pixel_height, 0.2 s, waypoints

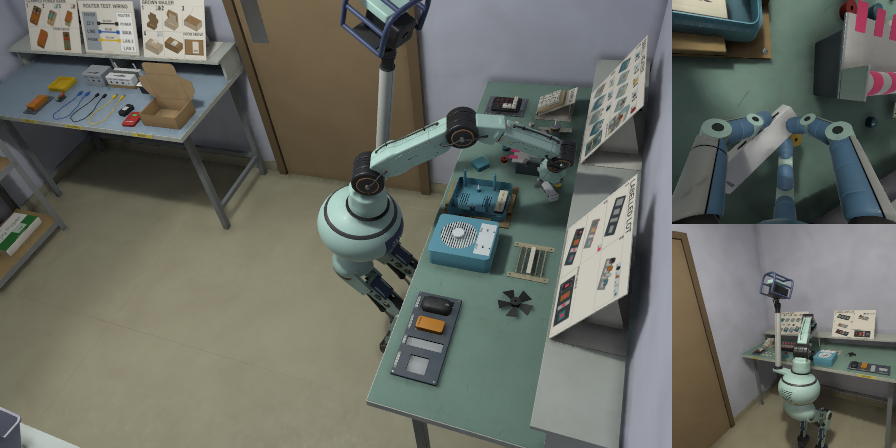R 502 1502 1557, -7 88 47, 79 -24 56, 22, tips 0 -24 146, 10 6 142, -18 13 146. Base. Camera 1569, -13 71 69, 98 18 0

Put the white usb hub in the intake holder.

R542181071499504499485t500509496i500500500m507487495 B500500500
